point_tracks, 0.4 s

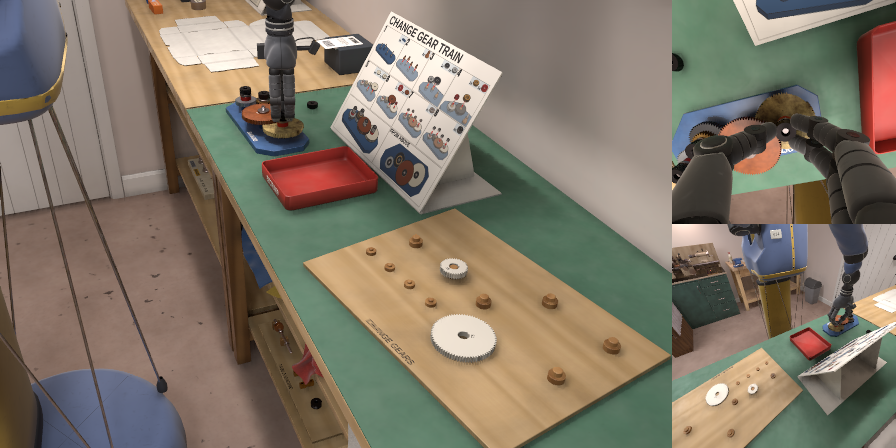R -121 -257 1568, -1 84 54, 10 54 -83, 15, tips 0 -20 176, 15 17 177, -15 17 178. Base. Camera 1571, 1 -84 -54
0: (279.7, 57.4, 1.503)
1: (281.0, 105.9, 1.583)
2: (281.6, 112.2, 1.554)
3: (0.000, -0.020, 0.176)
4: (0.015, 0.017, 0.177)
5: (-0.015, 0.017, 0.178)
base: (0.000, 0.000, 0.000)

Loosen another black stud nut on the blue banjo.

0: (278.7, 57.7, 1.502)
1: (276.7, 108.1, 1.573)
2: (283.6, 110.5, 1.562)
3: (0.000, 0.001, 0.166)
4: (0.015, 0.002, 0.171)
5: (-0.015, 0.001, 0.171)
